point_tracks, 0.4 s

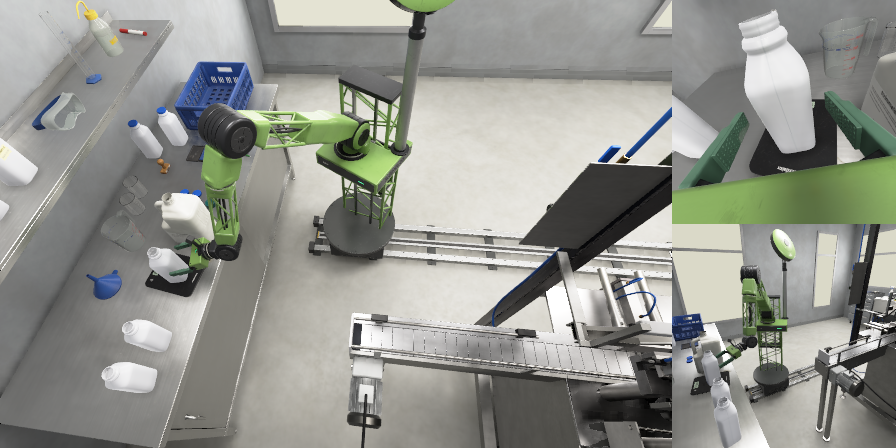R -627 142 1288, -94 26 24, -10 -85 52, 104. Camera 2177, -6 -52 -85
0: (200.8, 252.1, 1.260)
1: (172.6, 273.9, 1.256)
2: (177.5, 245.4, 1.320)

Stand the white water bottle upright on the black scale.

0: (216.7, 246.3, 1.232)
1: (187.9, 268.5, 1.229)
2: (192.2, 239.5, 1.293)
